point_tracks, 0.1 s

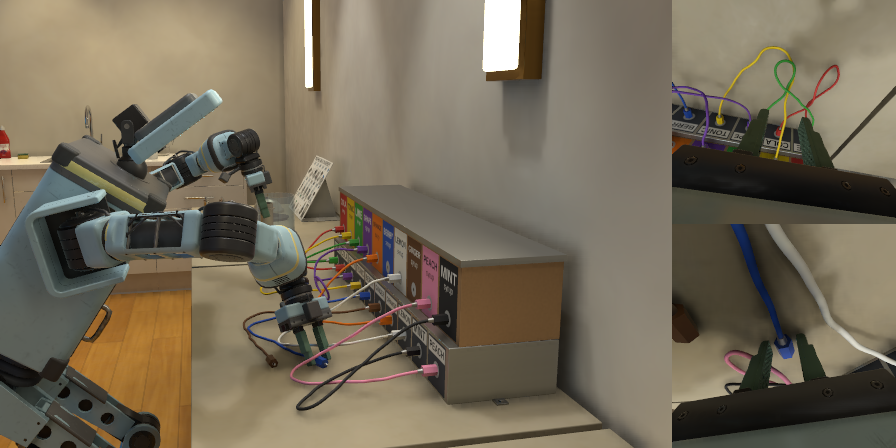R -38 282 1417, 32 92 -21, 76 -12 64, 31. L -206 -34 1944, 26 94 23, -21 -18 96, 38. Base. Camera 557, -1 -98 -19
0: (299.2, 302.8, 1.443)
1: (307.5, 359.6, 1.401)
2: (326.3, 353.6, 1.434)
10: (251.7, 171.7, 1.916)
11: (262.8, 209.6, 1.972)
12: (264.9, 212.8, 1.916)
base: (0.000, 0.000, 0.000)

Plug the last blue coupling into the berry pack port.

0: (299.9, 303.2, 1.441)
1: (308.2, 360.1, 1.399)
2: (327.0, 354.1, 1.432)
10: (251.8, 171.7, 1.916)
11: (262.9, 209.6, 1.972)
12: (265.0, 212.9, 1.916)
